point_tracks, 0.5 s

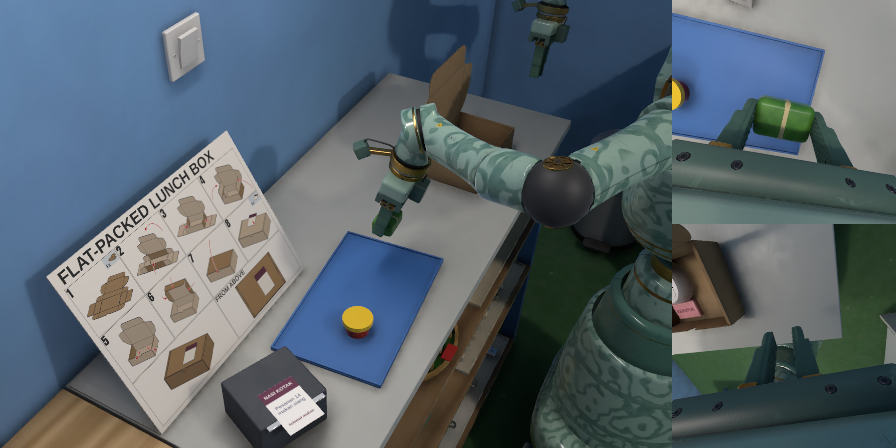R 464 -353 1714, -12 88 47, 51 -35 79, 19. L 91 -10 1344, -23 68 69, 42 -57 70, 59. Base. Camera 971, 0 -77 -64
0: (549.0, 17.9, 1.658)
1: (533.2, 71.7, 1.699)
2: (538.1, 68.5, 1.730)
10: (405.3, 168.9, 1.261)
11: (393.4, 205.1, 1.372)
12: (377.1, 229.9, 1.316)
base: (0.000, 0.000, 0.000)

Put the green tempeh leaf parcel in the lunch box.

0: (548.8, 17.9, 1.659)
1: (533.1, 71.7, 1.699)
2: (538.0, 68.5, 1.730)
10: (450.2, 133.6, 1.343)
11: (436.6, 171.0, 1.453)
12: (422.2, 191.0, 1.403)
